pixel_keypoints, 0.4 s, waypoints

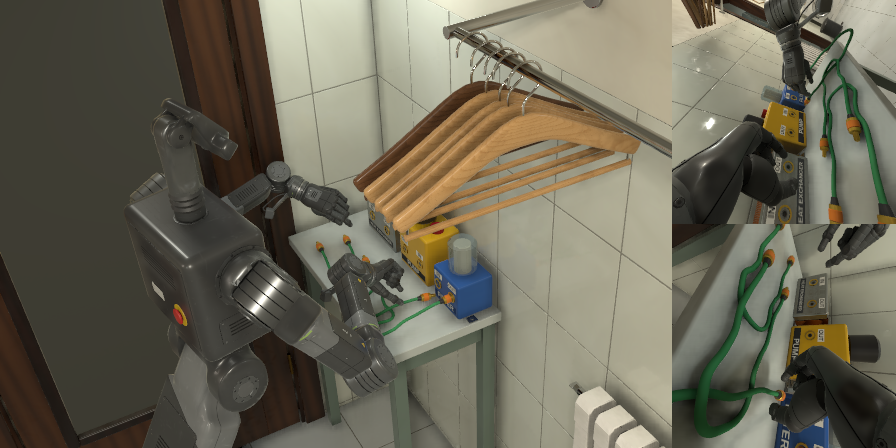R 161 180 2065, 72 60 36, 7 -57 82, 21, tips 15 22 124, 15 72 125, 6 44 72, -10 40 65, -21 39 59. L 21 -4 2241, 66 53 52, -58 -8 81, 19, tips 15 -23 124, 15 -70 125, 6 -44 75, -10 -40 66, -22 -39 60. Base. Camera 2163, -10 -82 -56

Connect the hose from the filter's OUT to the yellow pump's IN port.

R548548483578595492576582490t500501500i500498500m500500502r500500500l500500501 L477460501502494503511496500t500500500i500500500m500500500r500500499l500500500 B500500500
